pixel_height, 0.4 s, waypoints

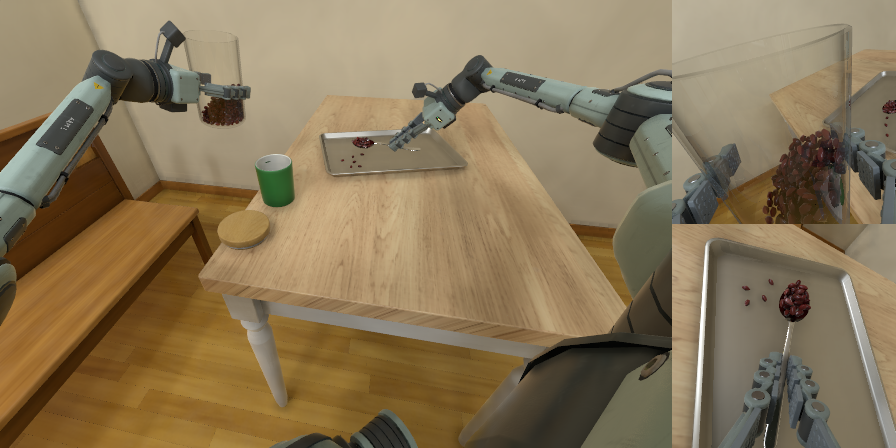R 167 327 739, -58 75 30, 17 -25 95, 8. L -241 166 670, 39 25 89, 89 14 -43, 96. Camera 386, 0 64 77, 100 0 0

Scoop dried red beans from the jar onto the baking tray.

R395140060504495495497 L225084221500500500489
